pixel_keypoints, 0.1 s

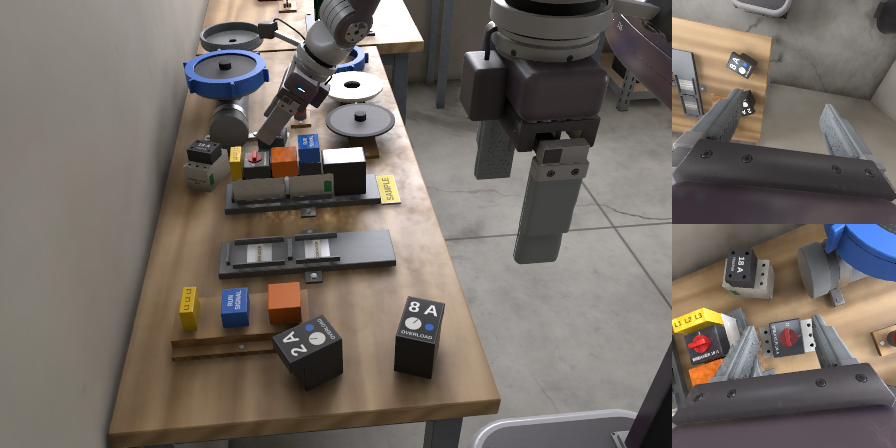R -111 -169 1035, -56 62 54, 8 -61 79, 65. L 133 -17 461, 3 78 62, 8 62 -78, 94. Base. Camera 590, -3 -78 -62

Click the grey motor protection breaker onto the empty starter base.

R472281509431378509439342508 L704235500 B500500500
